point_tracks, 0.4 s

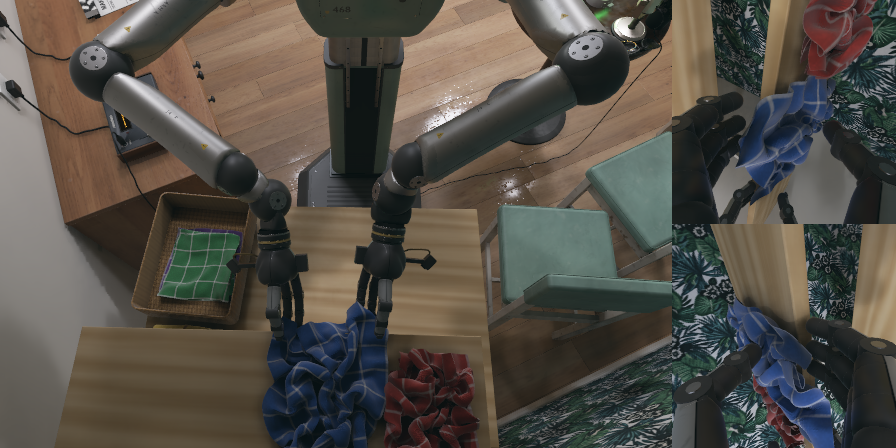R -98 188 863, 8 99 13, 13 -14 98, 40, tips 0 -30 144, 23 28 147, 0 28 146, -23 29 146. L 73 174 855, -13 98 15, 7 16 -98, 73, tips 0 47 145, 23 -45 146, 0 -44 146, -23 -45 146. Base. Camera 2008, -3 -38 -93
0: (275.5, 260.9, 0.847)
1: (278.0, 330.0, 0.833)
2: (285.8, 318.5, 0.892)
3: (0.000, -0.030, 0.144)
4: (0.023, 0.028, 0.147)
5: (0.000, 0.028, 0.146)
6: (-0.023, 0.029, 0.146)
10: (384.0, 254.4, 0.837)
11: (379.0, 327.4, 0.809)
12: (370.9, 309.3, 0.900)
13: (0.000, 0.047, 0.145)
14: (0.023, -0.045, 0.146)
15: (0.000, -0.044, 0.146)
16: (-0.023, -0.045, 0.146)
base: (0.000, 0.000, 0.000)

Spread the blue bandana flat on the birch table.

0: (276.0, 259.8, 0.852)
1: (279.4, 327.3, 0.844)
2: (285.5, 318.2, 0.892)
3: (0.000, -0.024, 0.144)
4: (0.023, 0.021, 0.146)
5: (0.000, 0.021, 0.146)
6: (-0.023, 0.023, 0.146)
10: (384.5, 253.2, 0.842)
11: (379.0, 324.5, 0.819)
12: (371.9, 308.7, 0.900)
13: (0.000, 0.042, 0.145)
14: (0.023, -0.038, 0.146)
15: (0.000, -0.036, 0.146)
16: (-0.023, -0.038, 0.146)
